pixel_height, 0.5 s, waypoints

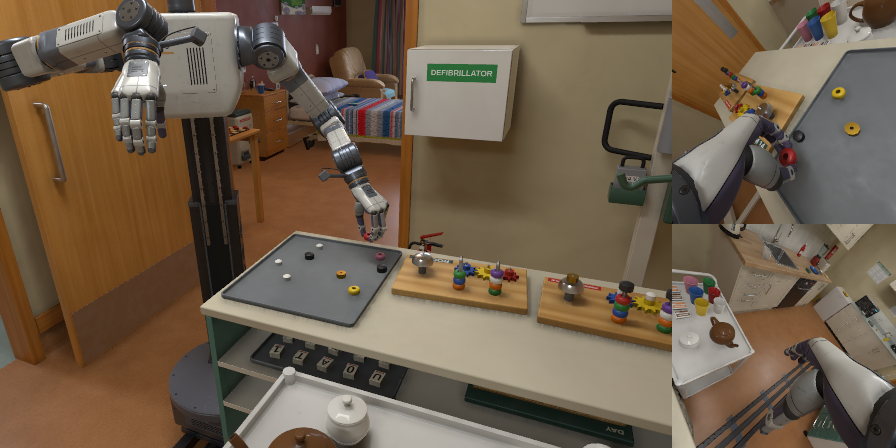R -332 193 874, 0 100 0, 12 0 -99, 96, tips 15 -12 123, 21 106 124, 4 106 125, -13 107 122, -28 104 102. L 80 551 1233, -1 100 0, -66 -1 76, 22, tips 15 -28 124, 24 -65 125, 6 -66 125, -10 -41 58, -22 -41 52. Base. Camera 640, -1 39 92, 100 2 0

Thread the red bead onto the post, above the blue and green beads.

R154138447500500500500 L404235119499501499485t500493498i500503500m500504499r499499499l500499499
